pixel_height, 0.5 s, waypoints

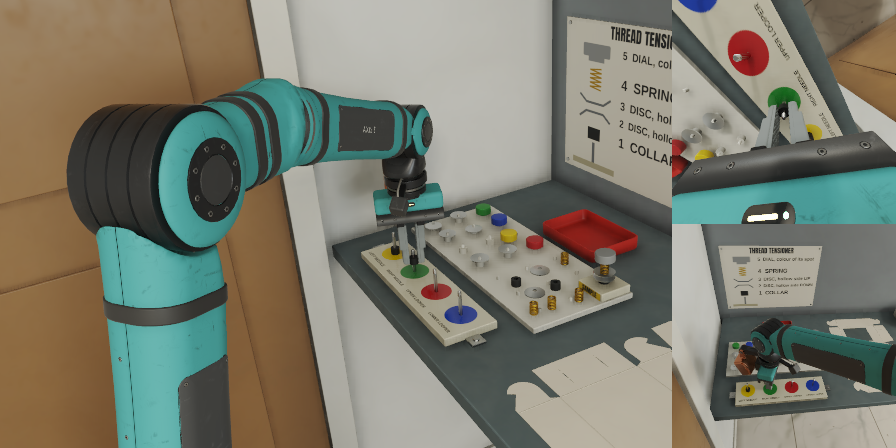R 58 554 993, 0 100 0, -100 0 0, 14. Camera 600, -6 43 90, 99 14 0

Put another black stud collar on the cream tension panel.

R413262029500500500495
